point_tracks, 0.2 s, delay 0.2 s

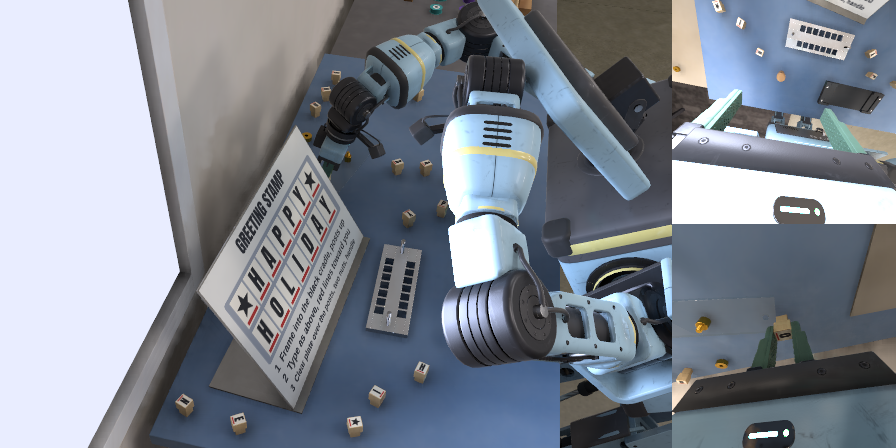R -23 -103 1526, -27 64 72, -28 66 -70, 21. L 194 -27 1049, -2 72 69, 23 -67 70, 110. Base. Camera 1033, 2 -72 -69
0: (339.4, 133.4, 1.440)
1: (326.8, 168.8, 1.540)
2: (321.3, 180.5, 1.512)
10: (480.7, 139.2, 0.966)
11: (471.6, 176.9, 1.095)
12: (462.6, 234.8, 1.004)
base: (0.000, 0.000, 0.000)

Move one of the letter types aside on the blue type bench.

0: (398.2, 137.3, 1.425)
1: (381.4, 174.7, 1.522)
2: (378.2, 183.1, 1.501)
10: (480.8, 139.1, 0.966)
11: (471.7, 176.8, 1.095)
12: (462.7, 234.7, 1.003)
